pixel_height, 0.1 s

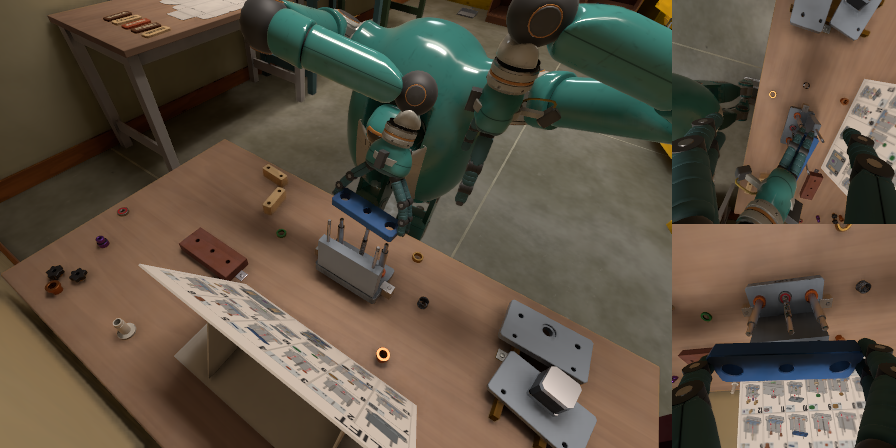R 94 485 464, -25 92 -31, 79 1 -62, 126, tips 0 -80 142, 12 84 141, -12 84 141. L 246 350 440, -1 100 0, -38 0 -93, 126, tips 0 75 145, 12 -74 147, -12 -74 147. Base. Camera 682, 4 75 66, 100 -6 0

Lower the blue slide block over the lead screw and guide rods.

R367215177499494501500t500534509i500473509m500470509 L467167333500500500500 B500500500
